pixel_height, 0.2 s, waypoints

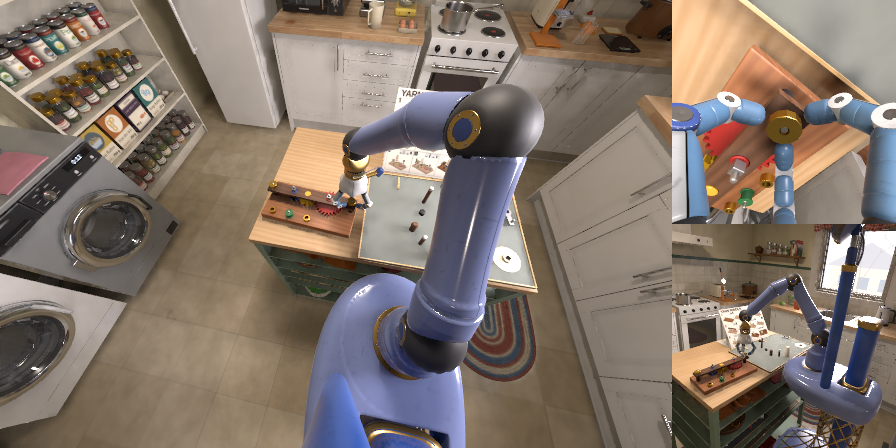R 53 634 446, 0 100 1, -10 1 -99, 37, tips 0 -26 132, 23 14 133, -23 13 132. Base. Camera 712, 0 87 50, 100 0 0

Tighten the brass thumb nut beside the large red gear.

R350202078500475500491t500505500i497498499m504498500 B500500500
